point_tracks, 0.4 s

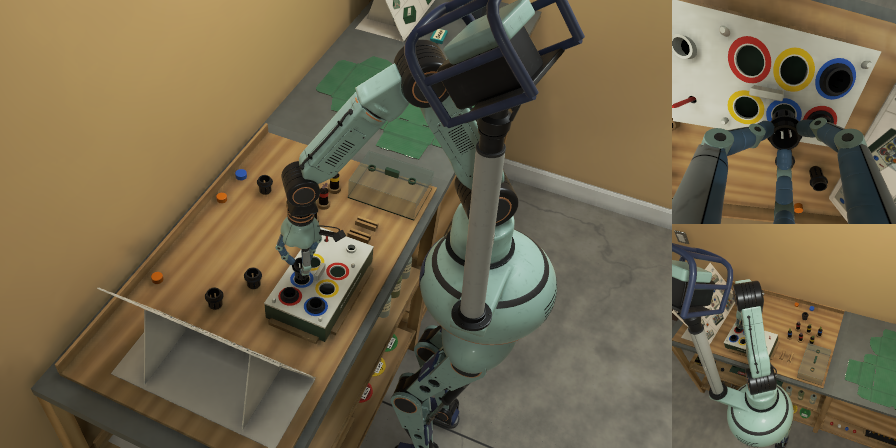R -82 89 1735, -3 69 72, -69 51 -51, 30, tips 0 -21 146, 21 13 146, -20 12 147. Base. Camera 2313, 2 -69 -72
0: (300.0, 225.6, 1.648)
1: (307.9, 255.0, 1.747)
2: (292.8, 266.2, 1.722)
3: (0.000, -0.021, 0.146)
4: (0.021, 0.013, 0.146)
5: (-0.020, 0.012, 0.147)
base: (0.000, 0.000, 0.000)

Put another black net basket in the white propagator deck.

0: (302.1, 231.1, 1.665)
1: (306.3, 262.4, 1.759)
2: (295.9, 269.9, 1.741)
3: (0.000, -0.010, 0.141)
4: (0.004, 0.002, 0.137)
5: (-0.001, 0.004, 0.138)
